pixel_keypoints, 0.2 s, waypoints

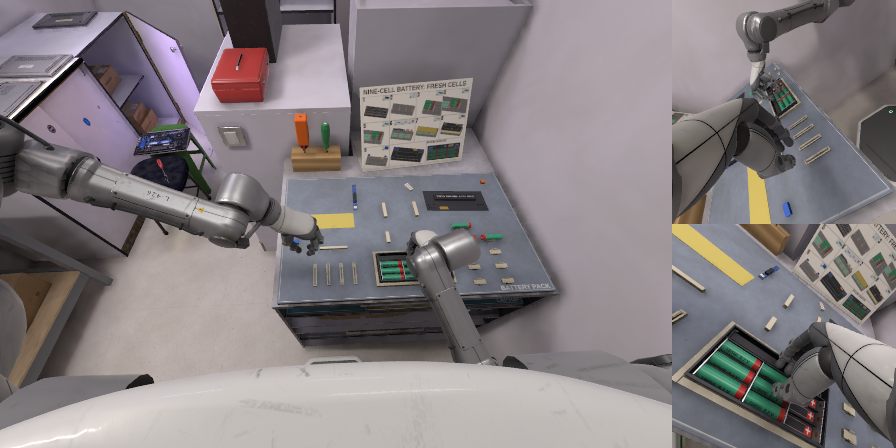R 236 108 770, 1 66 75, -4 -75 66, 22, tips 15 31 134, 25 70 136, 6 68 134, -11 47 60. L -85 66 678, 0 55 84, -100 2 -2, 12, tips 16 -36 134, 25 -65 135, 6 -65 135, -11 -44 71. Base. Camera 751, 0 -55 -84

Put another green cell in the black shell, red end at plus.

R589512492580561489576539497t500501500i500500500m501503501r500500500 L462499500t500499499i500500500r500500499
